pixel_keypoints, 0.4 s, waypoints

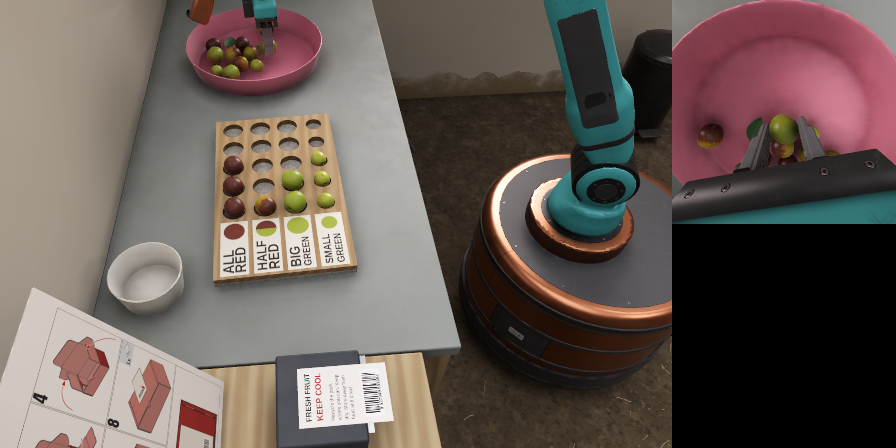R -156 -412 1224, 0 65 76, 17 75 -64, 37. Camera 721, 0 -64 -77

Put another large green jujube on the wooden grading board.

R427153416433224422435243423
